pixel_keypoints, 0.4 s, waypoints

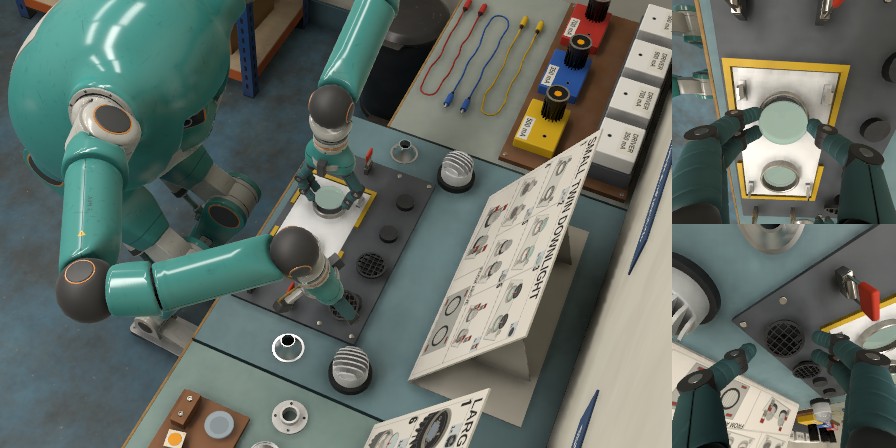R 4 127 1526, 27 37 89, -59 -66 46, 61, tips 0 -40 145, 12 38 147, -12 38 146. L -11 -51 1668, -2 59 81, 91 35 -24, 48, tips 0 33 146, 12 -32 147, -12 -31 147. Base. Camera 1347, 2 -59 -81

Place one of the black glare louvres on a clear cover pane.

R485585513521645512490592513t500500500i500500500m500501500 L494395502507466503480451501t500495499i500504499m500504499 B500500500
